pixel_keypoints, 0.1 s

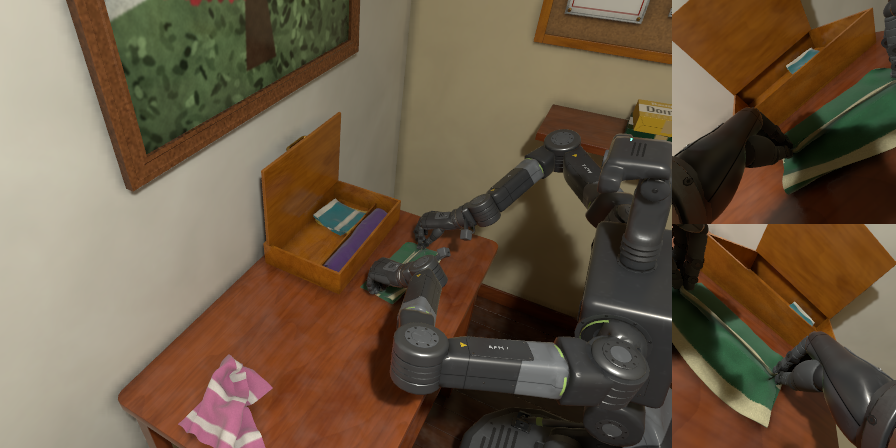R 257 61 1469, -25 70 67, -88 -45 14, 0, tips 14 40 126, 24 50 125, 3 50 127, -13 47 122, -28 49 109. L 127 167 1333, -12 62 78, 71 60 -37, 0, tips 14 -44 125, 20 -54 127, 4 -50 126, -13 -47 121, -28 -49 109. Camera 982, 0 -78 -62

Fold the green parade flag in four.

R596484503587532500581527501t504527489i496487495m502491495r500501500l500500500 L553551505548594501543587502t503475490i499515494m501506497r500500500l500500500
